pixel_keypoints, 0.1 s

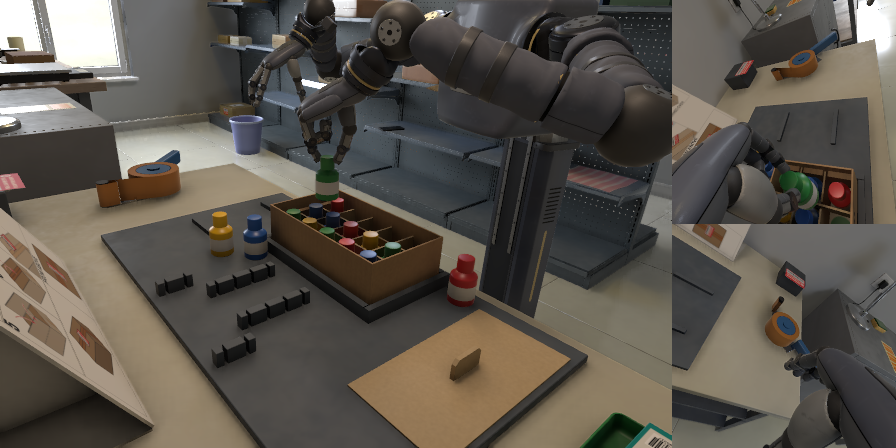R -132 -292 1120, -2 91 41, -91 15 -38, 96, tips 15 -12 123, 21 106 124, 4 106 125, -13 107 122, -28 104 102. L -13 -110 757, 1 84 55, 96 13 -23, 8, tips 15 -31 124, 15 -64 125, 7 -45 63, -10 -42 56, -22 -41 51. Base. Camera 386, 3 -91 -41

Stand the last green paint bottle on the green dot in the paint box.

R442234500466313500420316500 L514290503520402504508400504t501491498i502509498m500500500r500500500l501500500 B500500500
